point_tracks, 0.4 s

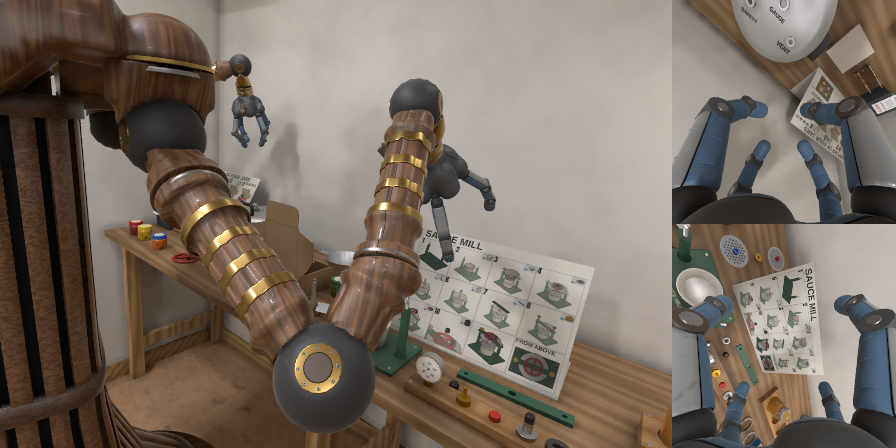R 218 -19 796, 33 58 74, 94 -21 -25, 182, tips 0 -101 179, 101 0 179, 0 101 179, -101 0 179. L -334 -340 1527, 6 84 54, -66 44 -61, 69, tips 0 45 179, 45 0 179, 0 -44 179, -44 0 178. Base. Camera 1304, 8 -97 -25
0: (429.8, 175.7, 0.707)
1: (391.1, 224.1, 0.821)
2: (487.8, 203.3, 0.770)
3: (0.000, -0.101, 0.179)
4: (0.101, 0.000, 0.179)
5: (0.000, 0.101, 0.179)
6: (-0.101, 0.000, 0.179)
10: (247.4, 109.7, 1.463)
11: (243.9, 142.7, 1.500)
12: (261.4, 136.1, 1.555)
13: (0.000, 0.045, 0.179)
14: (0.045, 0.000, 0.179)
15: (0.000, -0.044, 0.179)
16: (-0.044, 0.000, 0.178)
base: (0.000, 0.000, 0.000)

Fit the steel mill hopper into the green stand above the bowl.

0: (404.3, 175.8, 0.826)
1: (373.0, 232.2, 0.898)
2: (448.0, 197.3, 0.916)
4: (0.102, 0.000, 0.179)
5: (0.000, 0.102, 0.179)
6: (-0.102, 0.000, 0.179)
10: (247.4, 109.7, 1.463)
11: (244.0, 142.7, 1.500)
12: (261.4, 136.1, 1.555)
13: (0.000, 0.044, 0.179)
14: (0.045, 0.000, 0.178)
15: (0.000, -0.045, 0.178)
16: (-0.044, 0.000, 0.179)
